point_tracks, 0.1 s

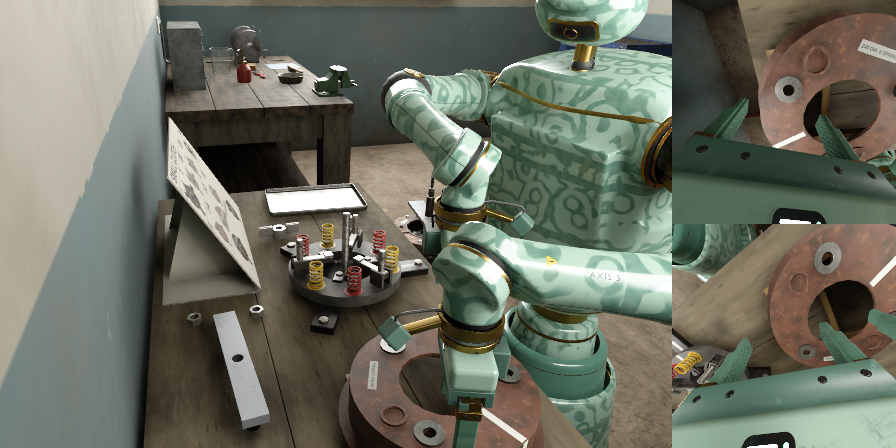R 168 107 757, -1 89 45, -4 45 -89, 95. L 142 230 602, -1 90 44, 9 -44 90, 95. Base. Camera 582, 2 -90 -44
0: (456.8, 222.6, 0.703)
1: (441.6, 273.6, 0.808)
2: (453.8, 317.7, 0.706)
10: (466.7, 335.3, 0.550)
11: (448.4, 381.4, 0.654)
12: (460.5, 457.0, 0.551)
base: (0.000, 0.000, 0.000)

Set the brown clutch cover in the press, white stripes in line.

0: (455.6, 243.6, 0.713)
1: (442.1, 292.1, 0.817)
2: (451.0, 337.5, 0.714)
10: (466.5, 335.2, 0.550)
11: (448.3, 381.2, 0.654)
12: (460.3, 456.8, 0.551)
